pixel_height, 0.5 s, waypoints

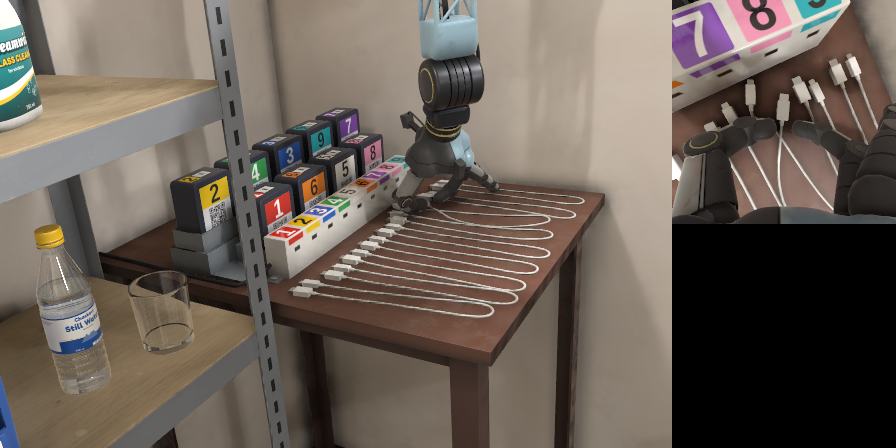R 132 475 1237, -10 90 43, 88 -12 47, 18, tips 0 -21 157, 30 125 157, 0 20 160, -30 125 157. Base. Camera 484, -3 37 93, 100 9 0

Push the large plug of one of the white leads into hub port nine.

R427205006500500500503t500497503i500500500m500500500r500500500 B500500500
